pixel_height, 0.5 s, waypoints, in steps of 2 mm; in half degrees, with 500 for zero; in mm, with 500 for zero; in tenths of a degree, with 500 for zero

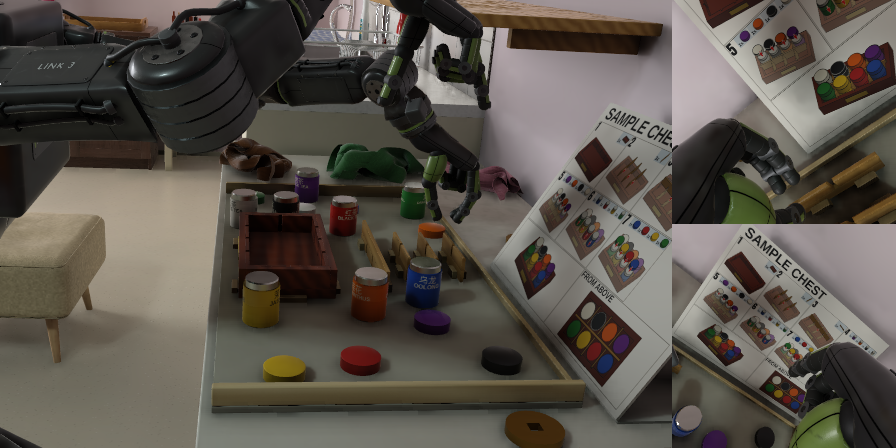R 125 136 871, 0 100 0, 99 0 13, 72, tips 15 -12 123, 15 105 124, 6 43 75, -10 40 66, -21 39 60. L 190 342 1087, -1 100 0, -99 -1 -12, 15, tips 15 -32 124, 24 -61 125, 6 -61 125, -10 -40 66, -21 -39 59. Base. Camera 1208, 2 32 95, 100 -6 0

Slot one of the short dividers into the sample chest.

R435097536500500500501t500500500i500500501m500501500r500500500l501500500 L446212432500500500501t500501500i500500500m500499500r500500501l500500500 B500500500
